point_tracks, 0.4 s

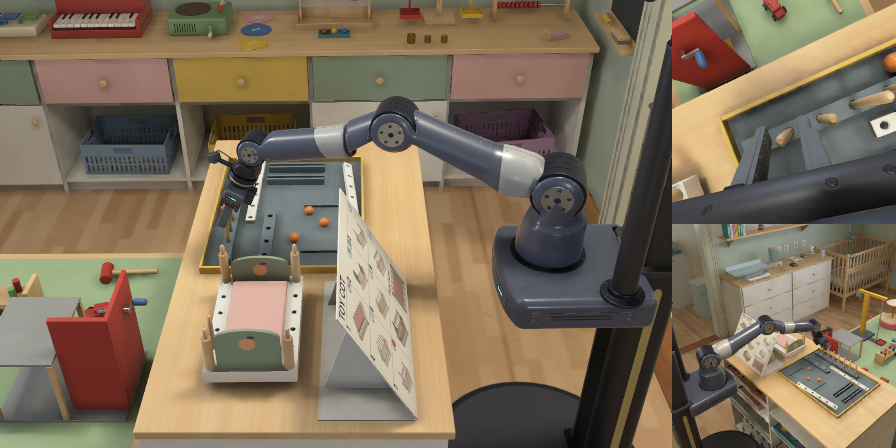R -272 -15 1923, -39 71 58, 15 -57 80, 30. Base. Camera 1196, -2 -81 -58
0: (239.4, 180.6, 1.853)
1: (220.8, 222.9, 1.903)
2: (226.3, 211.3, 1.943)
base: (0.000, 0.000, 0.000)

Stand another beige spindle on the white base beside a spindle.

0: (239.6, 180.8, 1.853)
1: (222.6, 219.6, 1.915)
2: (224.8, 214.9, 1.931)
